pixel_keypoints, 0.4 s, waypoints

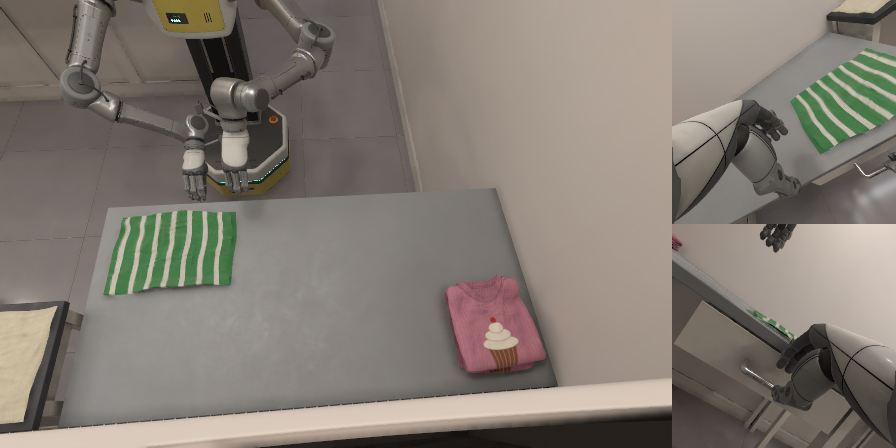R -456 -103 1253, 2 89 45, 7 45 -89, 28, tips 15 29 133, 25 73 135, 6 75 135, -11 74 132. L -285 -138 1046, -8 40 91, -8 -92 39, 71, tips 12 -7 134, 25 -94 135, 6 -94 136, -12 -95 131. Base. Camera 1844, 3 -45 -89

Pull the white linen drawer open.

R361413509370459512366469505t499499501i500500501m500499500r500500500 L393390499401404501400449498t500500500i500500500r500501500 B500500500
